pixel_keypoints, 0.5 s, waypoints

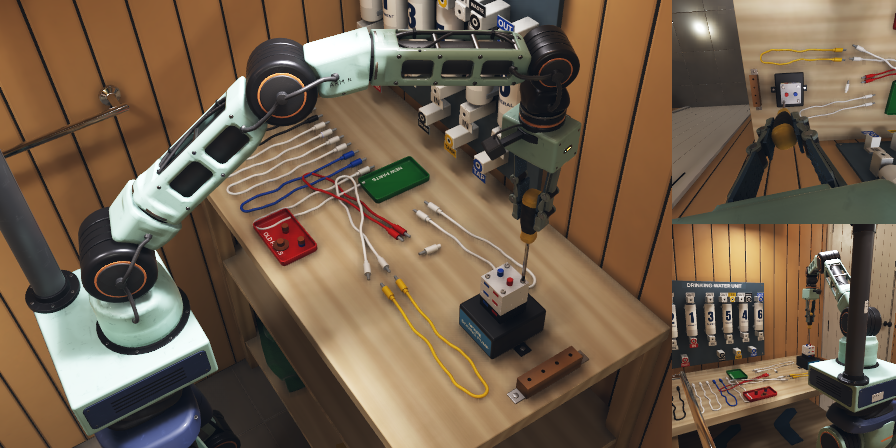R 304 -20 1239, 9 70 70, -67 -48 57, 28. Base. Camera 2037, -9 -71 -70

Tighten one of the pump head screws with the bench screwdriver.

R699395502691488508693475497 B500500500
